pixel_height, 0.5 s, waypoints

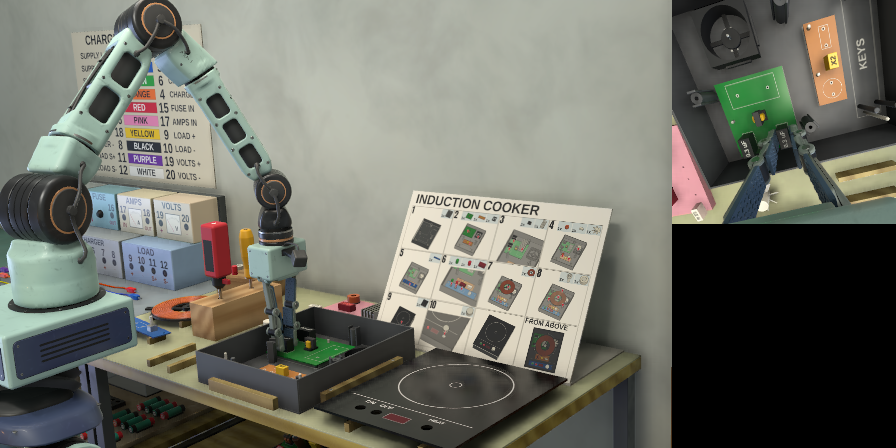R -135 577 1698, 0 100 0, -68 0 -74, 21. Base. Camera 613, -1 21 98, 100 7 0

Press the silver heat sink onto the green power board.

R283333042500500500504 B500500500
